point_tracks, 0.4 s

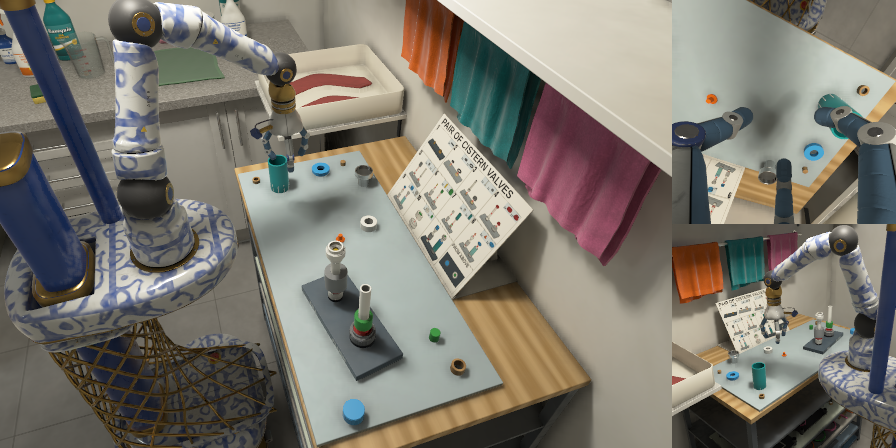R -128 -178 1286, 0 73 69, -21 -67 71, 71, tips 0 -44 146, 37 21 146, -37 22 146. Base. Camera 1815, 0 -72 -70
0: (283.9, 117.6, 1.204)
1: (289.7, 166.7, 1.254)
2: (284.9, 147.4, 1.318)
3: (0.000, -0.044, 0.146)
4: (0.037, 0.021, 0.146)
5: (-0.037, 0.022, 0.146)
base: (0.000, 0.000, 0.000)

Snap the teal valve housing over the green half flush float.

0: (274.9, 112.6, 1.287)
1: (280.8, 158.8, 1.338)
2: (276.6, 140.7, 1.402)
5: (-0.037, 0.022, 0.147)
